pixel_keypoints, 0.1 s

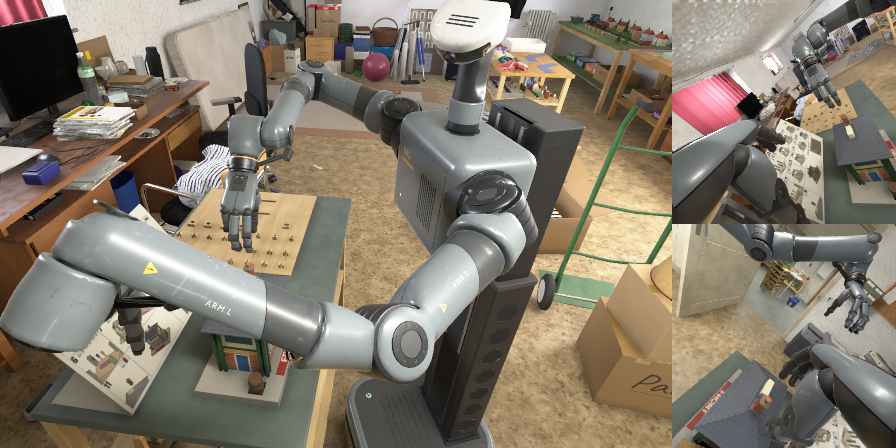R -188 26 859, -2 85 52, -11 52 -85, 55, tips 16 11 123, 27 83 125, 6 83 124, -13 40 66. L -288 120 571, -11 65 75, 34 73 -59, 96, tips 17 13 122, 29 -106 123, 6 -107 125, -18 -107 121. Base. Camera 829, 1 -82 -57

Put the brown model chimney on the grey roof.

R408416496418478499408507493t500497500i500502500m500502500r500500500 L273549501302677500298575500 B500500500
